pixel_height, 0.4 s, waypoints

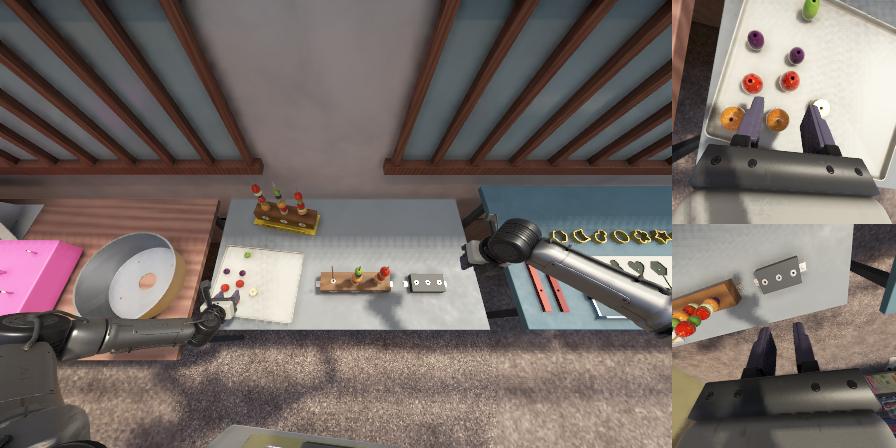R 381 622 177, 0 100 0, 99 0 -10, 24. L -394 863 119, -3 78 63, 100 -1 5, 47. Base. Head 6 64. Camera 940, 0 90 43, 100 0 0

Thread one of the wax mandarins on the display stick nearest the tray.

R469262318500500500500 L233297028500499501500 B500500500 E500500
